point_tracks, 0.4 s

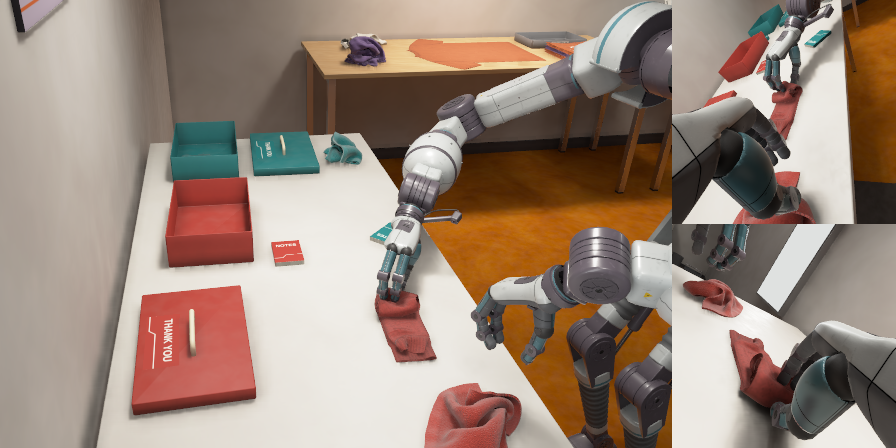R 128 148 1347, -20 98 5, -35 -2 -93, 27, tips 22 38 151, 30 83 153, 6 87 153. L 299 205 1059, -3 88 47, 68 36 -64, 41, tips 22 -27 153, 29 -89 155, 6 -89 154. Base. Camera 789, 2 -88 -47
0: (405.3, 237.1, 1.341)
1: (396.9, 290.4, 1.369)
2: (391.2, 292.2, 1.326)
3: (0.022, 0.038, 0.151)
4: (0.030, 0.083, 0.153)
5: (0.006, 0.087, 0.153)
10: (522.5, 284.5, 1.003)
11: (526.3, 352.3, 1.039)
12: (495.6, 334.8, 1.079)
13: (0.022, -0.027, 0.153)
14: (0.029, -0.089, 0.155)
15: (0.006, -0.089, 0.154)
base: (0.000, 0.000, 0.000)

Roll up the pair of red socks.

0: (405.4, 238.6, 1.341)
1: (395.9, 292.2, 1.362)
2: (391.9, 293.3, 1.331)
3: (0.023, 0.045, 0.150)
4: (0.030, 0.075, 0.152)
5: (0.006, 0.081, 0.153)
10: (522.6, 284.6, 1.002)
11: (526.4, 352.4, 1.039)
12: (495.7, 335.0, 1.078)
14: (0.029, -0.088, 0.155)
